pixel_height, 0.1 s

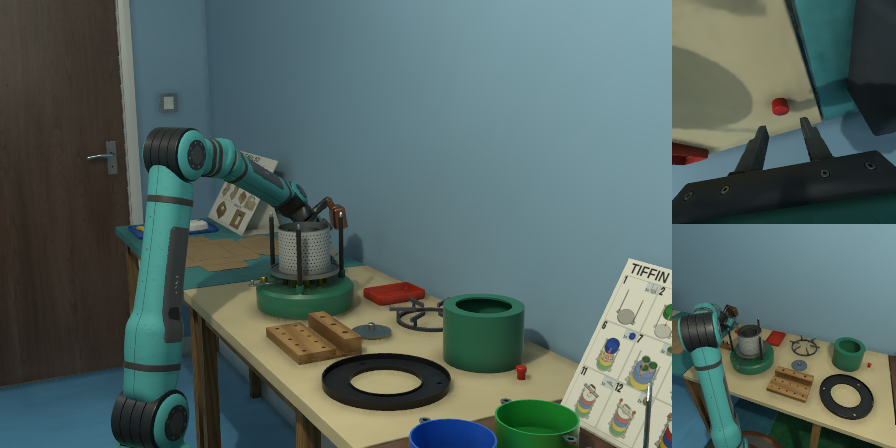R -7 564 2302, 59 80 13, -22 1 97, 44. Camera 614, 0 20 98, 100 2 0

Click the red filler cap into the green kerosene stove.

R336258045
